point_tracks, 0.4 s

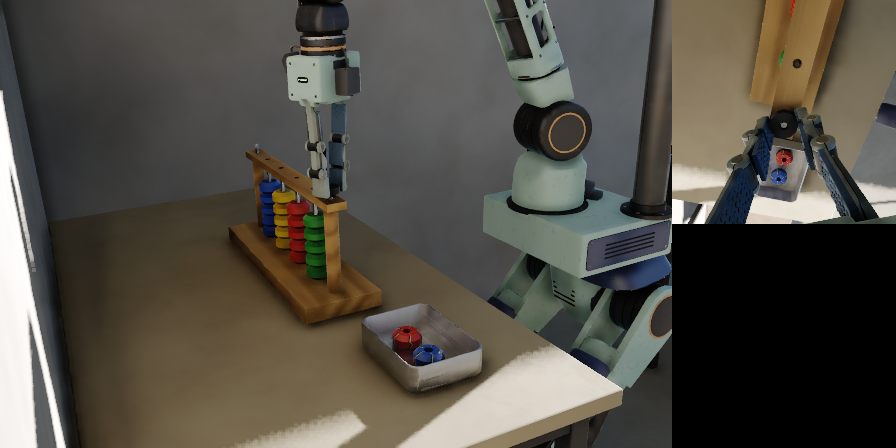R -10 -66 985, 4 94 34, 61 -29 74, 28. Base. Camera 484, -5 -94 -34
0: (324.6, 97.4, 0.945)
1: (318.3, 182.7, 0.967)
2: (338.2, 174.7, 1.003)
base: (0.000, 0.000, 0.000)

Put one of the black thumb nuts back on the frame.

0: (324.2, 98.0, 0.946)
1: (314.2, 179.9, 0.986)
2: (341.3, 178.7, 0.986)
